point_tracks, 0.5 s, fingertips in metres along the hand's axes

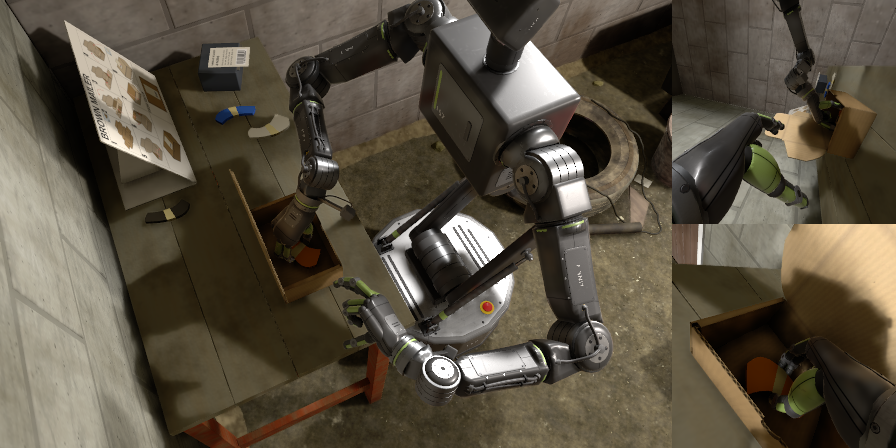R -93 59 1311, 1 49 87, -71 62 -33, 37, tips 15 19 125, 23 72 125, 6 69 125, -10 43 56, -22 42 51. L 18 173 1056, -78 7 63, 11 99 2, 96, tips 15 12 123, 24 -106 124, 6 -106 125, -10 -40 67, -22 -39 60. Base. Camera 1995, -2 -49 -87
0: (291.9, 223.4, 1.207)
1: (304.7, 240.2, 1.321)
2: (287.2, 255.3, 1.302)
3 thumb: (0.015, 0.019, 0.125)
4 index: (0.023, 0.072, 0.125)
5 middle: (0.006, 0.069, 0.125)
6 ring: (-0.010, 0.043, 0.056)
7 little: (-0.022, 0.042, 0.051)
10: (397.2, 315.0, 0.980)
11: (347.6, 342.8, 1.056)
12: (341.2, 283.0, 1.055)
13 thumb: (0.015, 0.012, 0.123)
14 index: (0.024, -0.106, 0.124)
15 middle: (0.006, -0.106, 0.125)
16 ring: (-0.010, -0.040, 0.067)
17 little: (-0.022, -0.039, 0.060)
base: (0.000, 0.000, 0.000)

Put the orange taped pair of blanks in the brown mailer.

0: (292.2, 224.5, 1.210)
1: (306.3, 240.0, 1.326)
2: (286.0, 257.7, 1.303)
3 thumb: (0.015, 0.013, 0.125)
4 index: (0.024, 0.078, 0.125)
5 middle: (0.006, 0.074, 0.125)
6 ring: (-0.010, 0.044, 0.056)
7 little: (-0.021, 0.041, 0.051)
10: (397.3, 315.2, 0.980)
11: (347.7, 343.0, 1.056)
12: (341.3, 283.2, 1.055)
14 index: (0.024, -0.105, 0.124)
16 ring: (-0.010, -0.040, 0.066)
17 little: (-0.021, -0.039, 0.059)
